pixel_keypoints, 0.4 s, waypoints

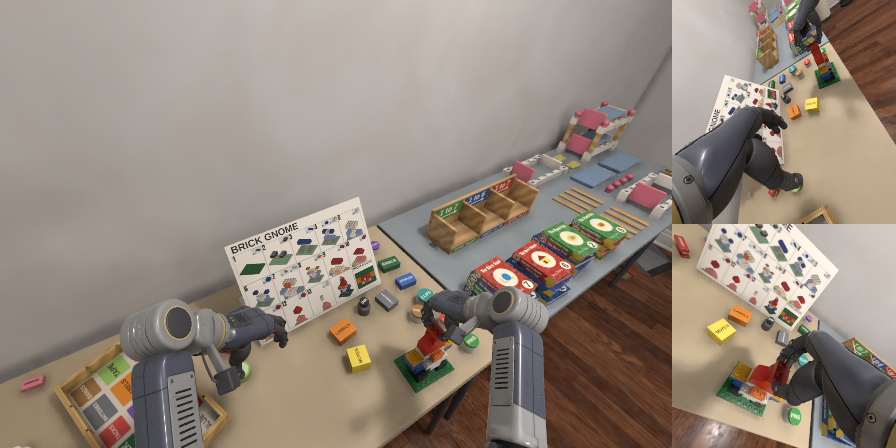R 232 242 752, -3 76 65, -48 -58 66, 26, tips 15 26 124, 24 68 125, 6 68 125, -10 42 56, -22 42 51. L -141 248 613, 0 76 65, -68 47 -56, 75, tips 15 -2 124, 24 -92 125, 6 -92 125, -10 -41 66, -21 -40 59. Base. Camera 853, 0 -76 -65

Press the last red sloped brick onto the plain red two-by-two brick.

R611609506602665512593649498t504538484i498480493m499482492r500501501l501499501 L414641500404720503443670498t500500500i500500500l500500499 B500500500
